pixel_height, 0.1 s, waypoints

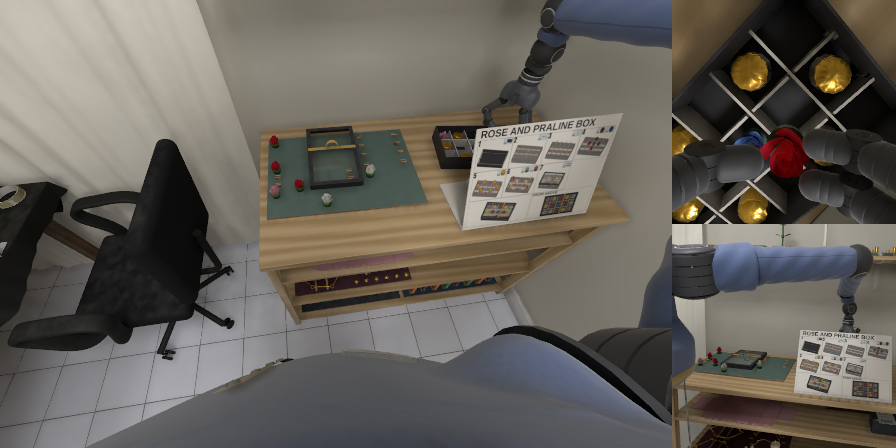R 566 618 787, -1 100 -1, 68 0 -73, 24, tips 0 -25 159, 15 22 160, -15 22 160. Base. Head -6 57. Camera 718, 0 84 55, 100 1 0

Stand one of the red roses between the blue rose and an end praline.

R500132092501505499485t500504498i500497499m500497499 B500500500 E501500
